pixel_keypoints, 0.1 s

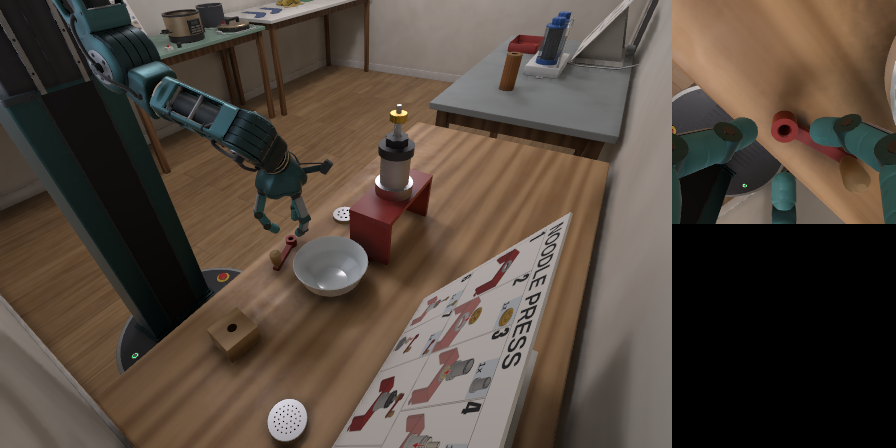R -98 0 743, 6 77 63, -27 62 -73, 43, tips 0 -30 152, 26 15 153, -26 15 153. Base. Camera 526, -5 -77 -64

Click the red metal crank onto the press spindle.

R443428501456488498446512505t500500500i500500500m500500500 B500500500
